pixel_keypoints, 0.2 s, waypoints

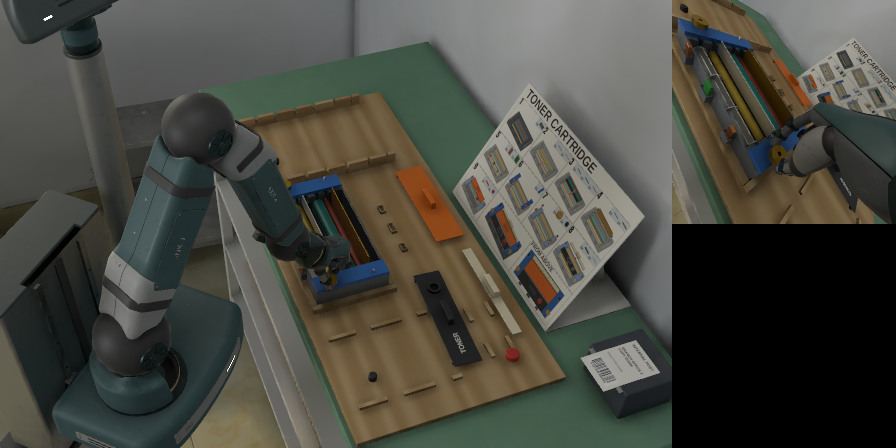R -11 103 1740, 0 69 72, 71 -51 49, 3, tips 3 34 125, 27 59 125, 6 45 71. Base. Camera 1386, 0 -71 -71

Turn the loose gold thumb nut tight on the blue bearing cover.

R493515500490583501496575500t515513495i492488494m500500500 B500500500
